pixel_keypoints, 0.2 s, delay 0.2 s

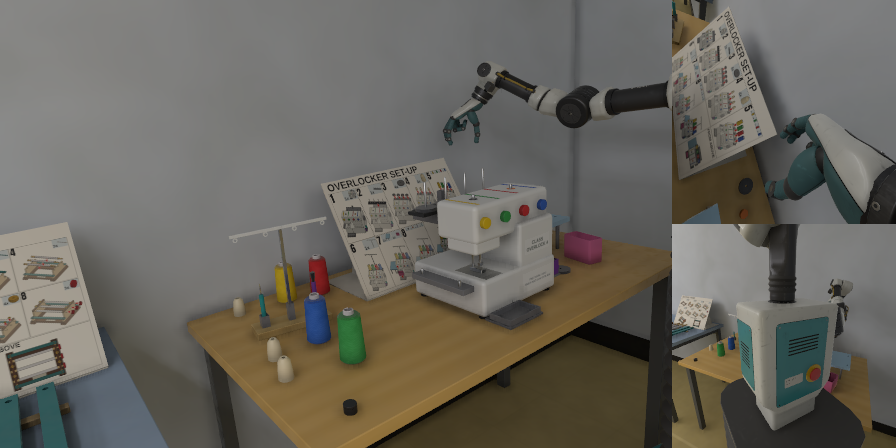R 429 -283 1684, 10 96 27, -97 3 26, 69, tips 15 5 124, 24 88 126, 6 88 125, -10 41 66, -21 39 60. Base. Camera 1277, -10 -96 -25

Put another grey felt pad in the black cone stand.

R624320500637372501613375499t500500500i500500500l500500500 B472456522
